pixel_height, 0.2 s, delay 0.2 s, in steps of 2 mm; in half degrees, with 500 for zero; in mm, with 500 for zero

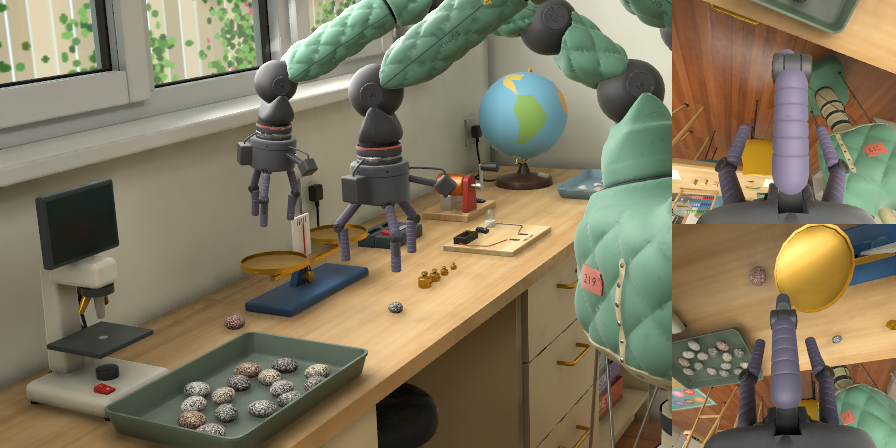R -145 422 1862, -12 99 6, 22 -4 97, 64. L 46 406 1449, 0 100 0, -24 0 97, 102. Camera 1406, -1 23 97, 100 6 0

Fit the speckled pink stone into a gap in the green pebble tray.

R233268446501516506500 L383261500500500500500
